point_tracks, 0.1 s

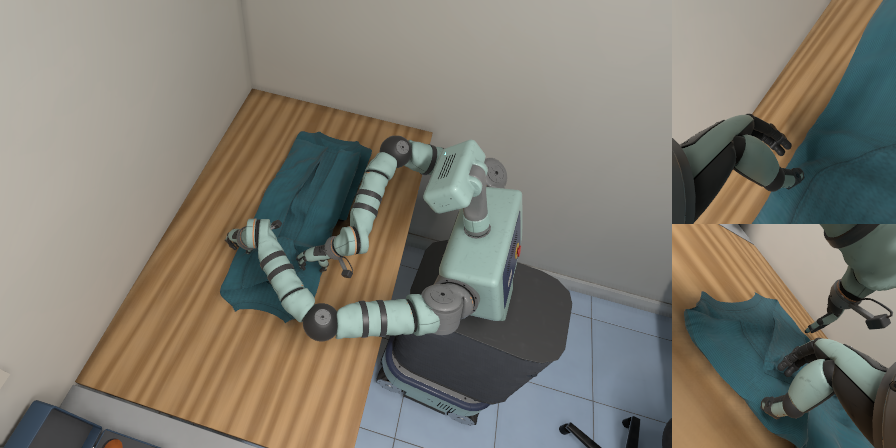R -69 130 1373, -12 54 83, -98 -19 -1, 41, tips 13 12 104, 18 65 105, 3 66 105. L -283 73 1396, -2 56 82, 86 43 -28, 29, tips 13 -19 104, 17 -60 105, 3 -61 105. Base. Camera 2061, 5 -55 -83
0: (314.9, 246.8, 1.273)
1: (321.7, 268.9, 1.373)
2: (301.6, 265.0, 1.372)
3: (0.013, 0.012, 0.104)
4: (0.018, 0.065, 0.105)
5: (0.003, 0.066, 0.105)
10: (234.8, 225.0, 1.298)
11: (247.7, 251.0, 1.390)
12: (234.8, 243.7, 1.403)
13: (0.013, -0.019, 0.104)
14: (0.017, -0.060, 0.105)
15: (0.003, -0.061, 0.105)
base: (0.000, 0.000, 0.000)

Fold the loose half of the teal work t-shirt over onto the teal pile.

0: (320.1, 245.7, 1.276)
1: (324.7, 267.6, 1.377)
2: (307.1, 263.3, 1.377)
3: (0.013, 0.016, 0.104)
4: (0.018, 0.061, 0.105)
5: (0.003, 0.063, 0.105)
10: (233.6, 220.9, 1.306)
11: (246.4, 246.8, 1.398)
12: (234.8, 240.9, 1.410)
13: (0.013, -0.024, 0.104)
14: (0.018, -0.055, 0.105)
15: (0.003, -0.059, 0.105)
